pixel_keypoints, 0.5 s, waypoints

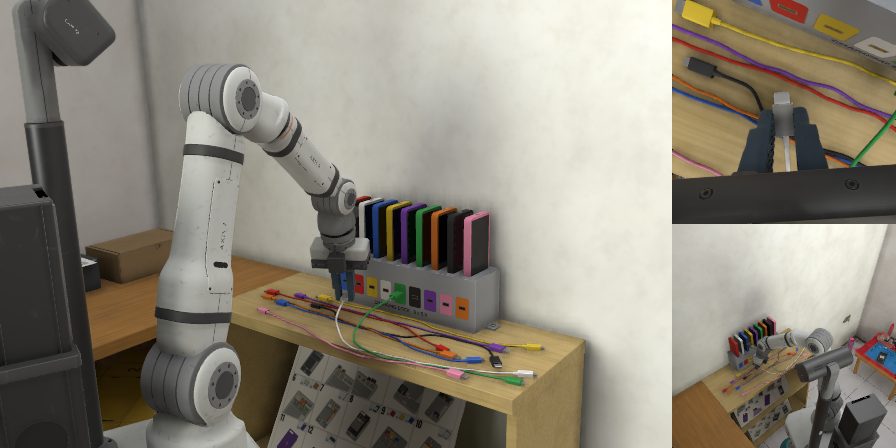R 19 141 1428, 10 87 48, 97 2 -24, 15. Camera 532, -4 -97 -24

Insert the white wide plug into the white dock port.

R516524497523598495531601493
